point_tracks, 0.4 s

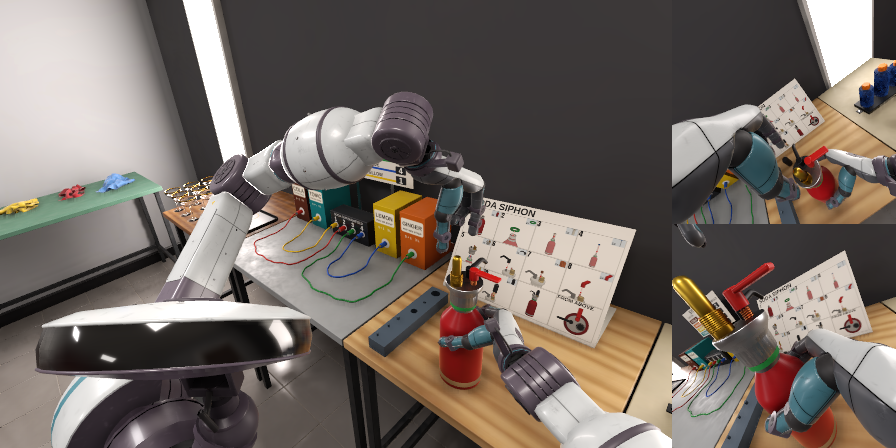R 278 233 808, -51 22 83, 75 -36 55, 85, tips 22 5 153, 30 109 154, 6 111 154. L 233 19 698, 11 90 42, -81 33 -49, 46, tips 21 -16 156, 23 -104 157, 7 -59 121. Base. Camera 1577, -11 -90 -43
0: (509.0, 328.9, 0.708)
1: (446.4, 340.7, 0.778)
2: (472.9, 315.9, 0.837)
3: (0.022, 0.005, 0.153)
4: (0.030, 0.109, 0.154)
5: (0.006, 0.111, 0.154)
10: (458.6, 173.0, 0.647)
11: (445.4, 238.9, 0.681)
12: (467.4, 227.1, 0.714)
13: (0.021, -0.016, 0.156)
14: (0.023, -0.104, 0.157)
15: (0.007, -0.059, 0.121)
base: (0.000, 0.000, 0.000)

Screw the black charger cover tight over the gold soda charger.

0: (509.1, 329.1, 0.708)
1: (448.5, 338.9, 0.782)
2: (471.2, 317.6, 0.833)
3: (0.022, 0.036, 0.151)
4: (0.029, 0.090, 0.154)
5: (0.007, 0.099, 0.154)
10: (458.5, 173.1, 0.647)
11: (432.3, 246.1, 0.664)
12: (478.7, 221.0, 0.732)
13: (0.021, 0.014, 0.152)
14: (0.029, -0.130, 0.154)
15: (0.006, -0.127, 0.154)
